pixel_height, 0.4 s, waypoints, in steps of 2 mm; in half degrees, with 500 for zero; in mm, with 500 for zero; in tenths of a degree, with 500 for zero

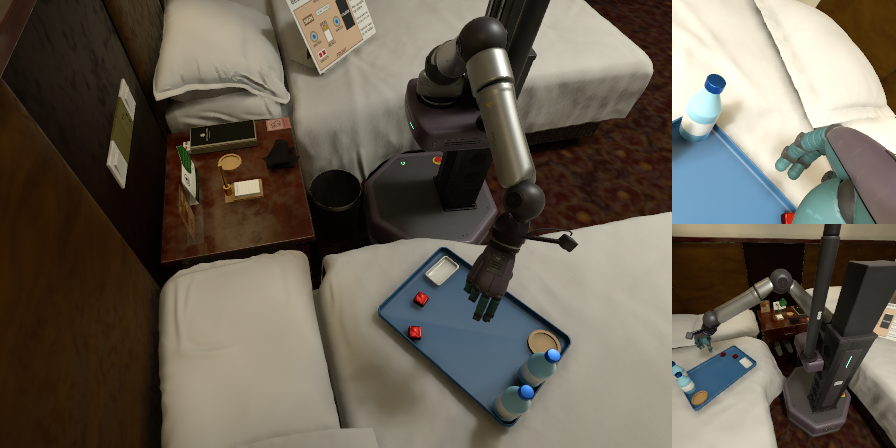R 319 822 395, 4 100 -5, -51 -2 -86, 54, tips 15 12 125, 24 81 125, 6 81 125, -10 40 66, -22 39 60. Base. Camera 1546, -1 80 59, 100 1 0

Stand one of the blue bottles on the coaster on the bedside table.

R562343368498450499501t500500500i500500500m500500500r500500499l501500500
